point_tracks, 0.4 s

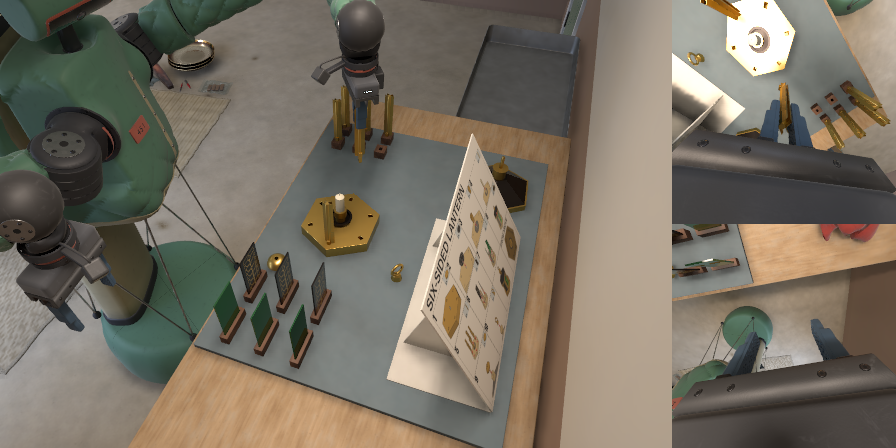R -370 116 773, 4 66 75, -30 72 -62, 72. L 50 -219 1073, 3 65 76, -23 -73 64, 13. Base. Camera 918, -3 -66 -75
0: (54.6, 250.5, 0.683)
1: (107.7, 275.6, 0.802)
2: (71.5, 325.5, 0.744)
10: (359.0, 68.3, 0.982)
11: (356.6, 114.1, 1.084)
12: (360.7, 123.6, 1.062)
base: (0.000, 0.000, 0.000)

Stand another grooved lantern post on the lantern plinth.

0: (54.4, 250.8, 0.683)
1: (107.6, 275.8, 0.801)
2: (71.4, 325.8, 0.744)
10: (358.7, 95.4, 0.922)
11: (355.9, 143.7, 1.019)
12: (361.2, 149.4, 1.007)
